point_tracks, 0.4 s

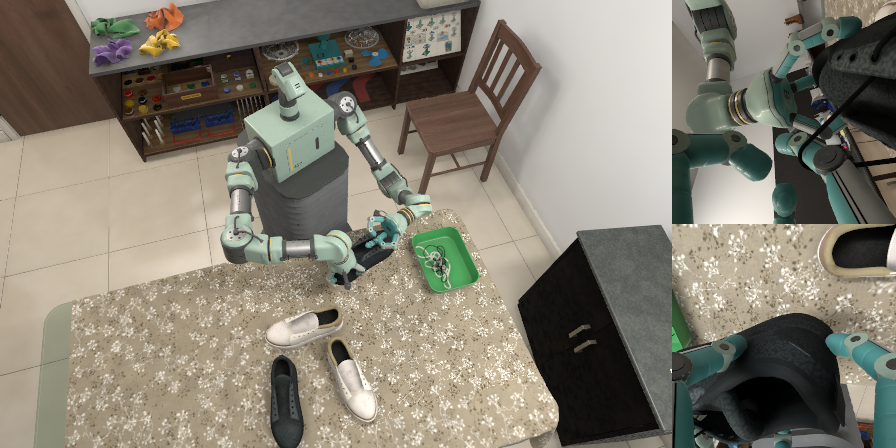R 30 154 1453, 13 37 92, -95 -21 22, 87, tips 0 -45 146, 42 25 146, -53 29 146. L 109 65 1395, -76 54 -36, -14 40 90, 9, tips 0 0 146, 16 -10 109, -17 -9 108. Base. Camera 1564, -1 -52 -85
0: (339.5, 257.7, 1.343)
1: (359.2, 272.0, 1.441)
2: (328.8, 264.7, 1.465)
3: (0.000, -0.045, 0.146)
4: (0.042, 0.025, 0.146)
5: (-0.053, 0.029, 0.146)
10: (394.6, 223.3, 1.439)
11: (367.4, 244.8, 1.408)
12: (369.4, 241.5, 1.382)
13: (0.000, 0.000, 0.146)
14: (0.016, -0.010, 0.109)
15: (-0.017, -0.009, 0.108)
base: (0.000, 0.000, 0.000)

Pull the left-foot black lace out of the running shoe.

0: (339.4, 257.7, 1.342)
1: (357.1, 271.3, 1.442)
2: (331.0, 265.1, 1.463)
3: (-0.001, -0.022, 0.140)
4: (0.017, 0.012, 0.140)
5: (-0.018, 0.005, 0.138)
10: (397.2, 222.6, 1.423)
11: (369.7, 244.4, 1.393)
12: (371.8, 241.2, 1.366)
13: (0.000, 0.000, 0.147)
